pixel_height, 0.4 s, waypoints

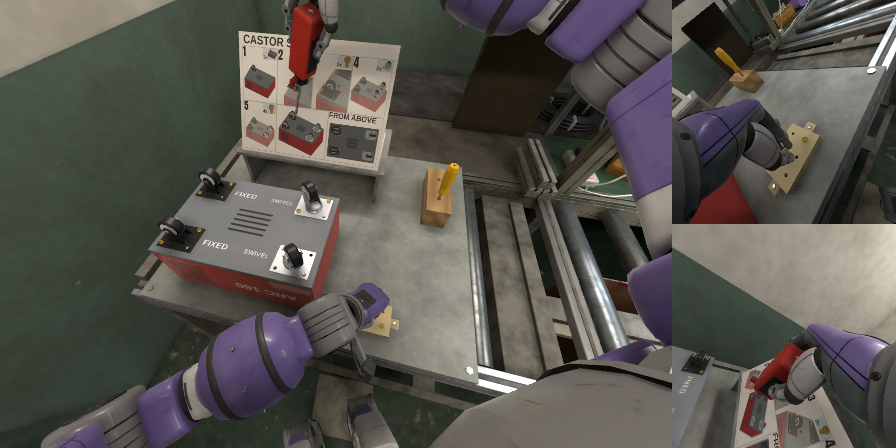R -52 168 533, -29 94 19, -78 -35 52, 35, tips 18 20 125, 24 71 125, 6 70 125, -10 44 56. L 71 574 166, 0 100 0, -71 0 -71, 3, tips 15 -37 124, 21 -55 125, 4 -56 125, -13 -50 121. Base. Head -17 53. Camera 635, 0 80 60, 100 0 0

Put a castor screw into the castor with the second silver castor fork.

R306039468500500500485t503541484i498480494m499482493r500500500 L353289136500555501497t500496499i500502500m499501500r500500500 B500500500 E500500
